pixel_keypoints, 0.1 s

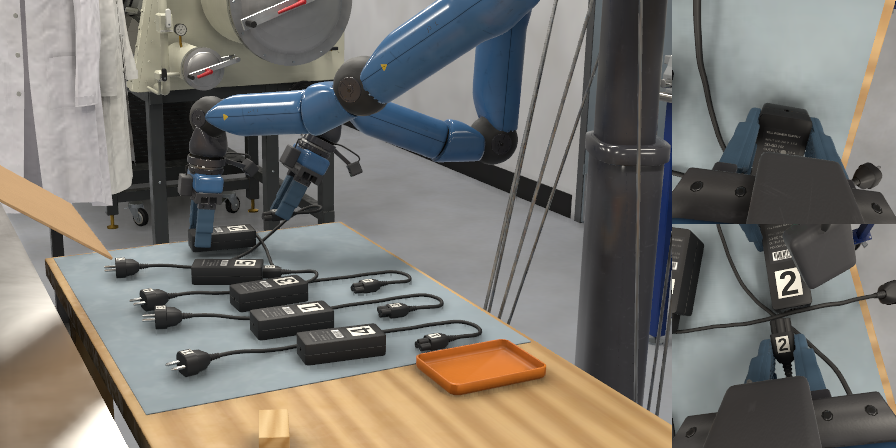R -101 -27 1943, -47 88 8, -32 -26 91, 24. L -252 23 1922, -12 96 24, -31 -26 91, 49. Base. Camera 1445, 0 -96 -28

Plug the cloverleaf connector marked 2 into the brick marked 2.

R469410508442496514438491503 L370422500361509498368523502 B500500500
